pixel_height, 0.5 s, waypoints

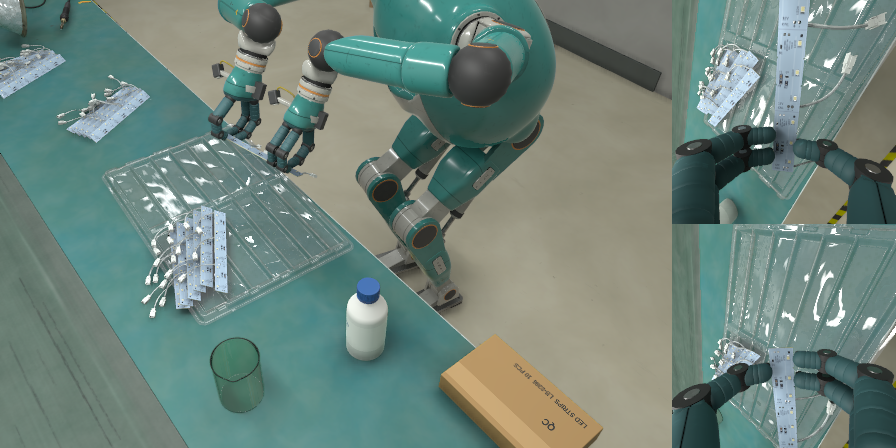R -214 762 1006, -33 87 -36, 48 48 73, 19, tips 0 -20 128, 12 16 130, -12 17 130. L -96 769 923, -35 87 -34, 46 48 75, 16, tips 0 17 128, 12 -16 130, -12 -16 130. Camera 861, 0 70 71, 100 0 0

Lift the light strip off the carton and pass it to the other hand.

R227138100500500500495t500502499i500497500m500497499 L284168092500500500496t500498499i500502499m500501499
